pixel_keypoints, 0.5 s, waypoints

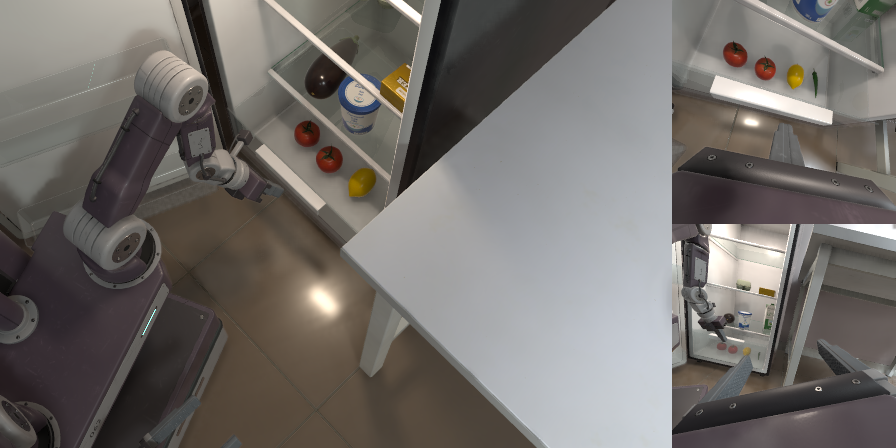R -211 340 1148, 68 -63 36, 68 39 -62, 110. L -137 -76 1538, 49 18 85, 65 57 -50, 0. Camera 1674, 1 -39 -92

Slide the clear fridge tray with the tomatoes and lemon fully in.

R321867500355764500398829500 L408433507441455508436448508
